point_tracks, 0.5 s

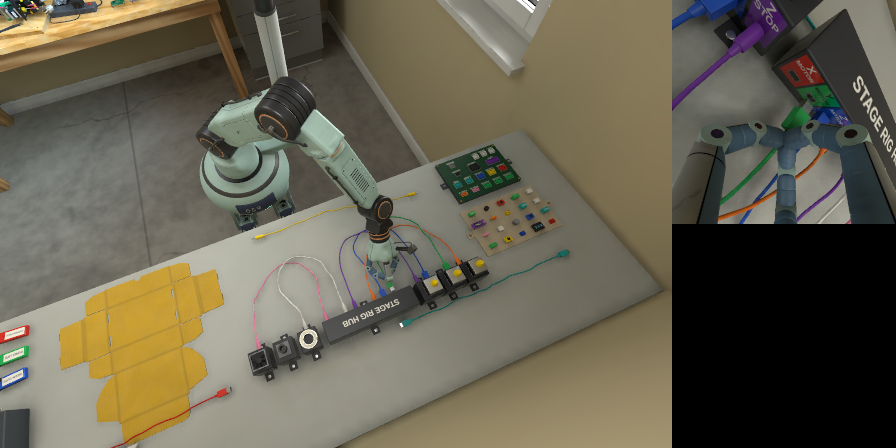R 156 167 1002, 20 85 49, -77 44 -46, 0, tips 0 -7 133, 6 4 131, -6 7 134. Base. Camera 1019, -4 -44 -90
0: (380.3, 245.2, 0.944)
1: (387.6, 275.2, 1.007)
2: (383.1, 278.5, 0.997)
3: (0.000, -0.007, 0.133)
4: (0.006, 0.004, 0.131)
5: (-0.006, 0.007, 0.134)
base: (0.000, 0.000, 0.000)

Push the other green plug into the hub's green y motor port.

0: (384.3, 246.8, 0.953)
1: (389.4, 278.7, 1.009)
2: (384.7, 281.8, 0.998)
3: (0.000, 0.006, 0.123)
4: (-0.007, -0.004, 0.120)
5: (0.010, -0.006, 0.118)
